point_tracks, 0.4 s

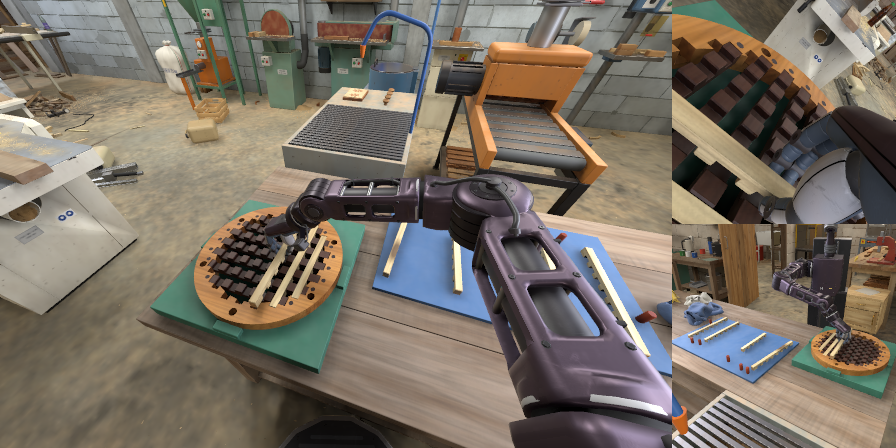R -129 63 575, -2 70 72, -95 -24 21, 12, tips 12 26 104, 20 50 105, 5 51 106, -9 36 47, -18 35 43. Base. Camera 535, 0 -71 -70
0: (273.6, 213.2, 0.489)
1: (287.7, 250.8, 0.572)
2: (275.9, 247.4, 0.578)
3: (0.012, 0.026, 0.104)
4: (0.020, 0.050, 0.105)
5: (0.005, 0.051, 0.106)
6: (-0.009, 0.036, 0.047)
7: (-0.018, 0.035, 0.043)
base: (0.000, 0.000, 0.000)

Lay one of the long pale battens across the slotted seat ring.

0: (274.1, 214.6, 0.490)
1: (285.3, 251.1, 0.574)
2: (278.0, 248.7, 0.579)
3: (0.014, 0.036, 0.101)
4: (0.019, 0.044, 0.104)
5: (0.005, 0.047, 0.103)
6: (-0.009, 0.035, 0.047)
